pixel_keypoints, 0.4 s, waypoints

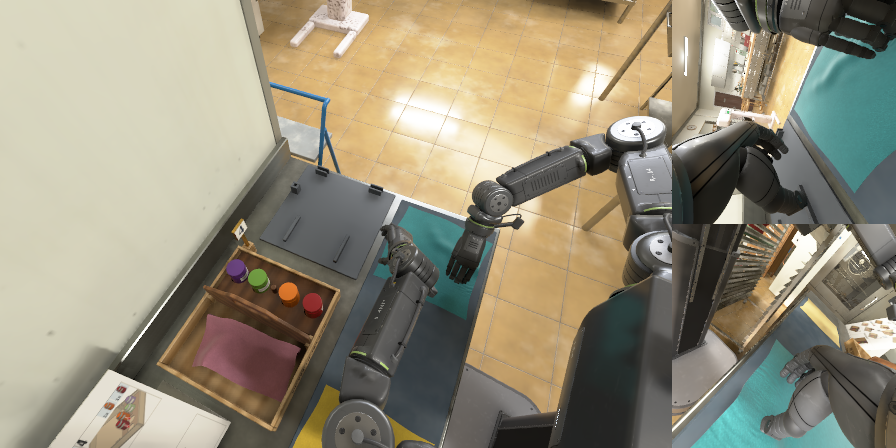R 326 115 882, 3 54 84, -42 77 -48, 51, tips 12 7 104, 18 71 105, 3 71 105, -11 72 102, -23 73 92. L 122 61 834, -41 26 87, -42 79 -44, 50, tips 13 -8 104, 18 -70 105, 3 -71 105, -11 -71 102, -23 -73 92. Base. Camera 857, -3 -52 -85

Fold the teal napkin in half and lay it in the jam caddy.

R640536513629551514621588509t500496500i500504500m500504500r500504500l500505499 L580519500543557498556517502t500500500i500500500m500501500r500500500l500500500 B500500500
